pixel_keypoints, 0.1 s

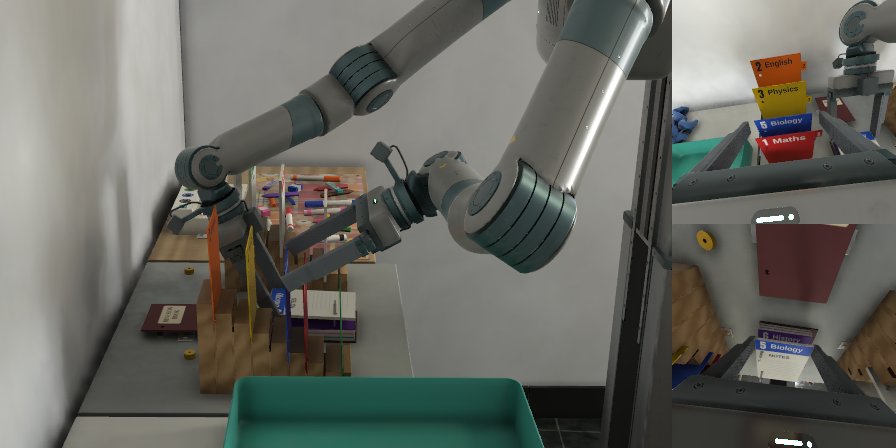R -106 126 1708, 44 85 30, 3 -35 94, 104. L -62 57 1486, -87 46 17, 0 -34 94, 128. Base. Camera 760, 1 -94 -34

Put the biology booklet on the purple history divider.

R406530503434639505441597501 B500500500
